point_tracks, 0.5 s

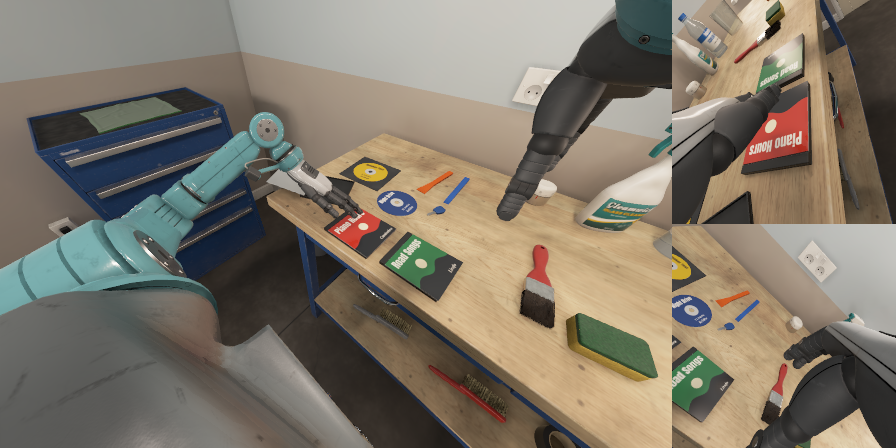R 190 -45 223, 0 71 71, 68 -52 52, 96, tips 15 -12 123, 21 106 124, 4 106 125. L -47 -27 576, 0 71 71, -97 -16 16, 30, tips 55 -104 75, 27 -143 97, 4 -153 102. Camera 436, 0 -71 -71
0: (642.5, 12.3, 0.138)
1: (509.3, 205.4, 0.193)
2: (537.9, 156.5, 0.253)
3: (0.015, -0.012, 0.123)
4: (0.021, 0.106, 0.124)
5: (0.004, 0.106, 0.125)
10: (313.6, 171.8, 0.491)
11: (307.5, 210.9, 0.580)
12: (326.0, 213.8, 0.572)
13: (0.055, -0.104, 0.075)
14: (0.027, -0.143, 0.097)
15: (0.004, -0.153, 0.102)

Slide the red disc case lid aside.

0: (642.6, 12.4, 0.138)
1: (509.4, 205.4, 0.193)
2: (538.0, 156.5, 0.253)
10: (315.5, 183.6, 0.513)
11: (309.3, 219.6, 0.602)
12: (327.3, 222.5, 0.594)
13: (0.055, -0.104, 0.076)
14: (0.027, -0.144, 0.097)
